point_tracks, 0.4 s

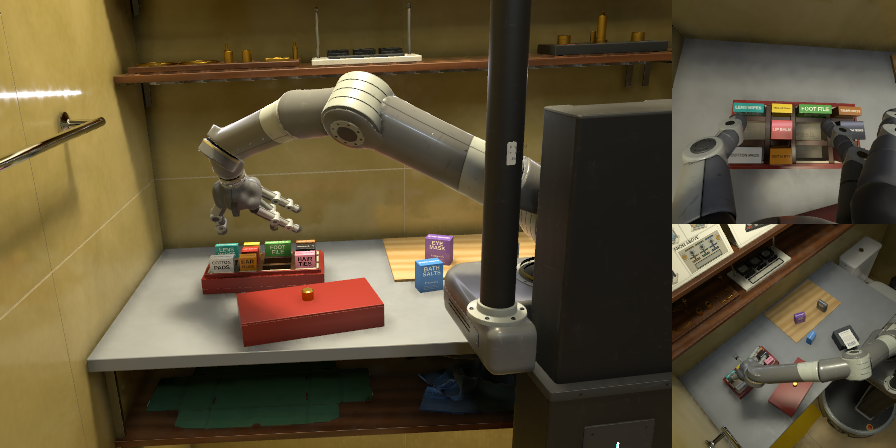R -220 2 1500, 6 58 81, 100 -7 -3, 105, tips 0 -65 182, 30 124 157, 0 63 183, -30 124 157. Camera 606, -4 -95 -31
0: (237.0, 193.6, 1.403)
1: (221.4, 225.5, 1.502)
2: (271.5, 221.9, 1.498)
3: (0.000, -0.065, 0.182)
4: (0.030, 0.124, 0.157)
5: (0.000, 0.063, 0.183)
6: (-0.030, 0.124, 0.157)

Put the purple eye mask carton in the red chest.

0: (237.0, 193.6, 1.403)
1: (212.1, 226.2, 1.502)
2: (280.9, 221.2, 1.498)
3: (0.000, -0.094, 0.176)
4: (0.030, 0.125, 0.157)
5: (0.000, 0.090, 0.178)
